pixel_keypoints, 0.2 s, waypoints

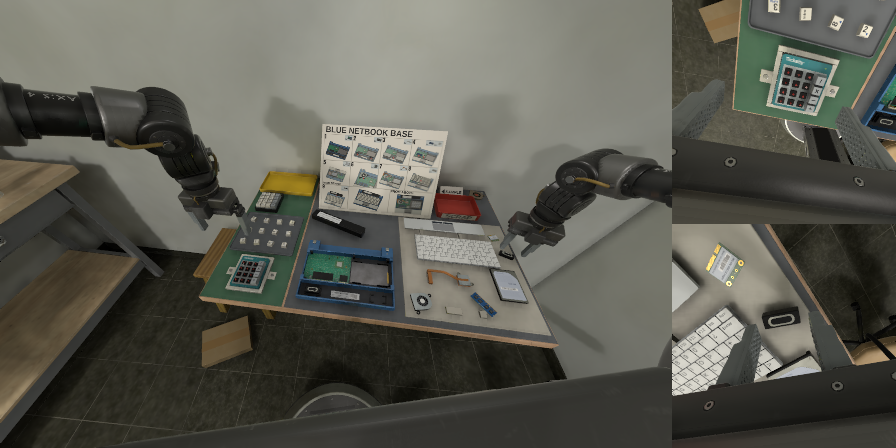R 548 76 689, 0 67 75, 87 37 -33, 48. L -291 9 588, 0 67 74, 99 10 -8, 110. Base. Camera 608, 0 -67 -74

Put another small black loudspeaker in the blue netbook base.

R697502525660533522684547521 L369451501 B500500500
